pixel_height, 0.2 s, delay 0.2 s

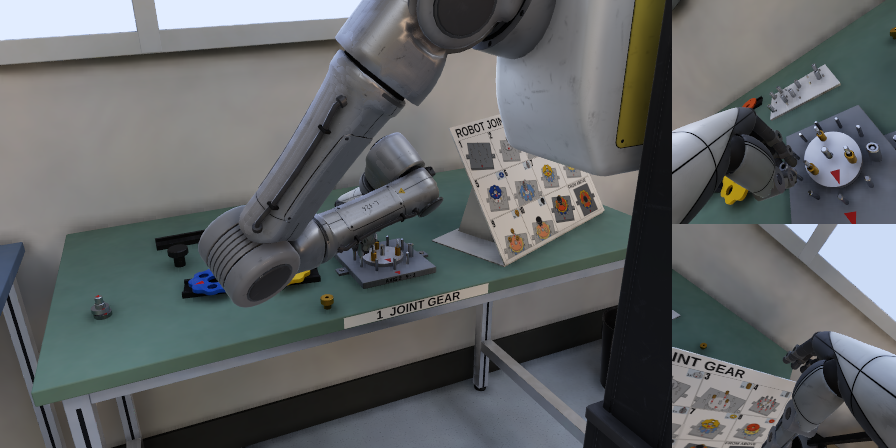R 501 161 1270, 0 100 0, -35 0 94, 104, tips 9 -10 133, 25 112 135, 7 113 135, -11 113 131. L 28 450 1011, -3 100 5, 58 6 -81, 4, tips 17 -39 134, 26 -58 135, 7 -60 135, -11 -47 60. Base. Camera 514, -2 37 93, 100 5 0

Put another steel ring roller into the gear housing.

R564067353t500500500i500500500r500500500 L361252045500500500496t501488496i498507497m500507497r500501500 B500500500
